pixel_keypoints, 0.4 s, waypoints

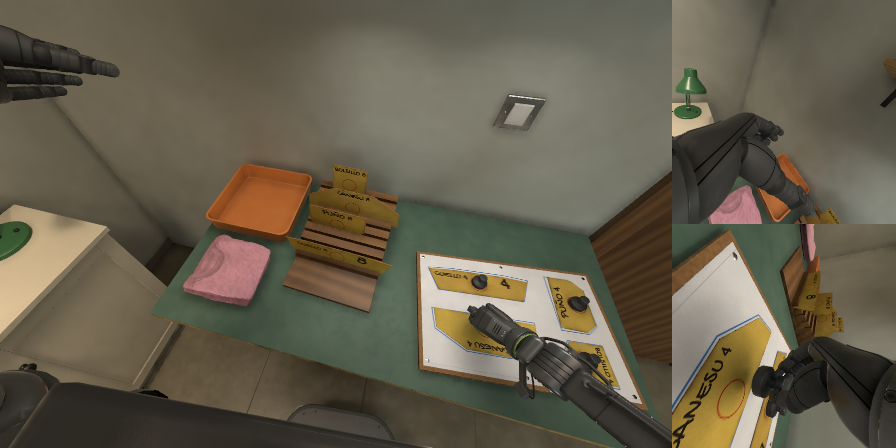R 361 230 665, 37 5 93, -83 -44 35, 13, tips 12 25 104, 19 50 105, 5 52 105, -9 36 47, -18 35 43. L -270 -174 295, 56 -26 79, 81 38 -44, 81, tips 13 10 103, 18 -89 104, 3 -89 105, -11 -90 102, -24 -88 86. Base. Camera 1559, 0 -62 -78

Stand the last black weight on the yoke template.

R664671508660651507652642501t500517494i499492497m500491496r500500500l501499501 L096209501272269501235252500 B500500500
